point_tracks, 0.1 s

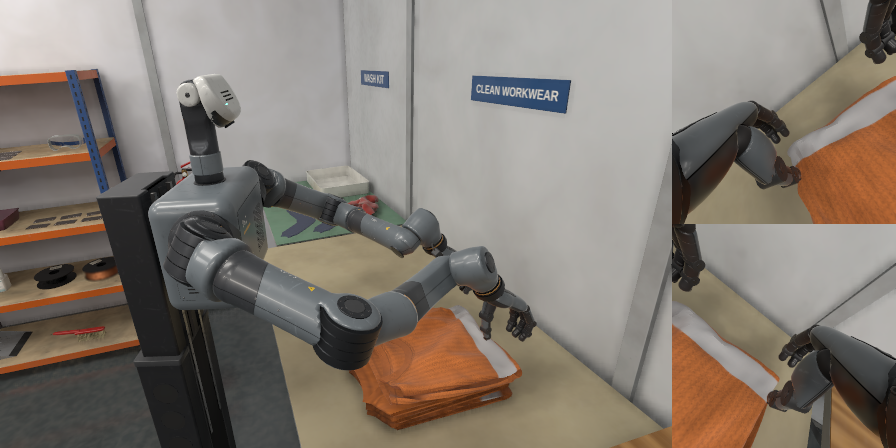R 381 248 952, 2 93 36, 96 -11 25, 50, tips 17 14 124, 27 80 124, 6 80 124, -16 80 121. L 325 180 1135, 0 93 36, -97 9 -23, 50, tips 17 -13 124, 27 -80 125, 6 -80 125, -16 -80 121. Base. Camera 791, -6 -92 -38
0: (506.2, 284.5, 0.909)
1: (486.3, 332.8, 0.943)
2: (512.2, 327.5, 0.961)
3: (0.017, 0.014, 0.124)
4: (0.027, 0.080, 0.124)
5: (0.006, 0.080, 0.124)
6: (-0.016, 0.080, 0.121)
10: (457.4, 248.6, 1.091)
11: (441.2, 289.7, 1.127)
12: (464.1, 286.5, 1.143)
13: (0.017, -0.013, 0.124)
14: (0.027, -0.080, 0.125)
15: (0.006, -0.080, 0.125)
16: (-0.016, -0.080, 0.121)
base: (0.000, 0.000, 0.000)

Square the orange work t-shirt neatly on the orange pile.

0: (495.6, 283.5, 0.900)
1: (474.8, 332.4, 0.932)
2: (501.2, 327.6, 0.951)
3: (0.017, 0.013, 0.123)
4: (0.026, 0.080, 0.125)
10: (448.2, 247.6, 1.083)
11: (431.2, 288.9, 1.119)
12: (454.6, 286.1, 1.135)
16: (-0.015, -0.080, 0.121)
